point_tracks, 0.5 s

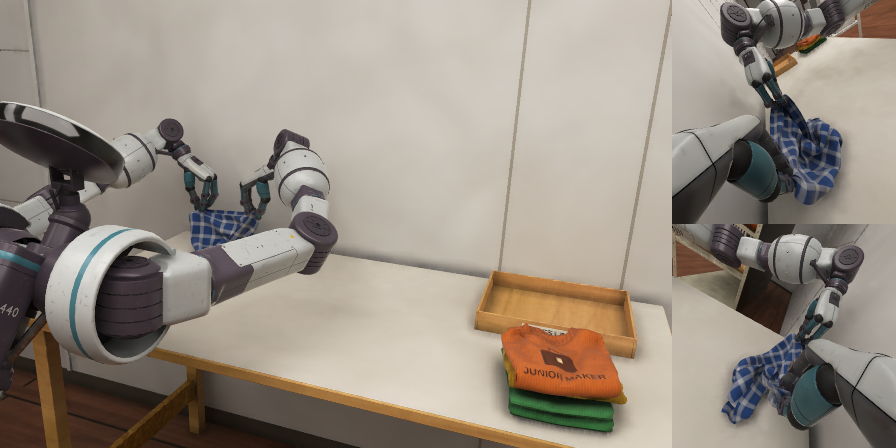R -246 -29 1873, -2 95 30, -87 -17 47, 0, tips 21 51 150, 30 69 153, 6 67 152. L -438 -61 1978, -2 95 30, -97 -9 22, 0, tips 21 -46 154, 29 -65 155, 5 -62 155. Base. Camera 1487, 3 -95 -30
0: (254.6, 175.5, 1.837)
1: (257.9, 214.1, 1.868)
2: (252.6, 213.0, 1.877)
3: (0.021, 0.051, 0.150)
4: (0.030, 0.069, 0.153)
5: (0.006, 0.067, 0.152)
10: (198.8, 168.1, 1.942)
11: (197.6, 204.0, 1.980)
12: (203.2, 204.6, 1.976)
13: (0.021, -0.046, 0.154)
14: (0.029, -0.065, 0.155)
15: (0.005, -0.062, 0.155)
base: (0.000, 0.000, 0.000)

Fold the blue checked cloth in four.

0: (258.6, 157.3, 1.788)
1: (261.8, 197.3, 1.819)
2: (256.6, 196.2, 1.829)
3: (0.024, 0.064, 0.146)
4: (0.030, 0.060, 0.150)
5: (0.006, 0.065, 0.151)
10: (196.5, 149.8, 1.892)
11: (195.3, 187.1, 1.929)
12: (201.2, 187.5, 1.925)
13: (0.024, -0.072, 0.145)
14: (0.029, -0.047, 0.148)
15: (0.007, -0.055, 0.150)
